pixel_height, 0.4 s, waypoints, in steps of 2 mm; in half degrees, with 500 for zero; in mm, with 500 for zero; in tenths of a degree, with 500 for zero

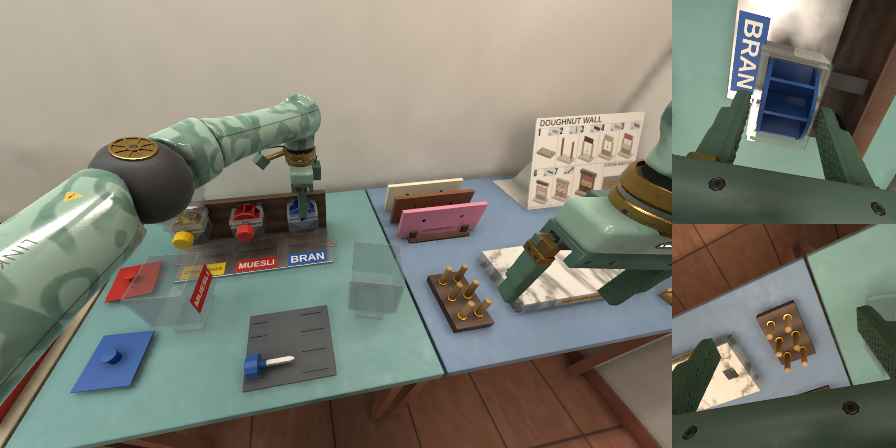R 264 247 150, 0 100 0, -100 0 3, 110. L -86 375 477, -6 100 -1, -16 0 99, 52. Base. Camera 1308, 0 68 73, 100 0 0

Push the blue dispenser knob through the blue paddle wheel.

R561290531 L301200472500500500500 B500500500
